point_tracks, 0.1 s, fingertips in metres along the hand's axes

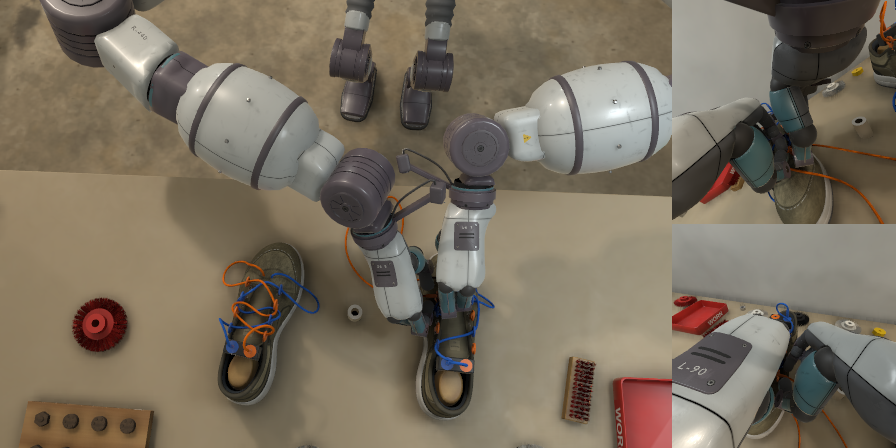R 145 114 952, 48 22 85, -8 97 -21, 4, tips 24 41 133, 27 76 135, 9 55 91. L 177 116 943, 5 61 79, 6 -79 61, 0, tips 23 -49 133, 28 -65 136, 9 -56 79. Base. Camera 1023, -1 -27 -96
0: (396.8, 284.6, 0.851)
1: (427.2, 287.6, 0.955)
2: (426.4, 302.6, 0.950)
3 thumb: (0.024, 0.041, 0.133)
4 index: (0.027, 0.076, 0.135)
5 middle: (0.009, 0.055, 0.091)
10: (456.0, 252.9, 0.849)
11: (447.6, 291.3, 0.949)
12: (448.3, 302.4, 0.937)
13 thumb: (0.023, -0.049, 0.133)
14 index: (0.028, -0.065, 0.136)
15 middle: (0.009, -0.056, 0.079)
base: (0.000, 0.000, 0.000)

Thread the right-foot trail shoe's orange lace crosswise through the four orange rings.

0: (395.4, 284.4, 0.849)
1: (426.1, 287.3, 0.953)
2: (425.3, 302.6, 0.948)
3 thumb: (0.024, 0.042, 0.134)
4 index: (0.026, 0.076, 0.135)
5 middle: (0.009, 0.055, 0.092)
10: (456.0, 252.8, 0.849)
11: (447.5, 291.3, 0.949)
12: (448.2, 302.3, 0.937)
13 thumb: (0.025, -0.058, 0.129)
14 index: (0.030, -0.056, 0.131)
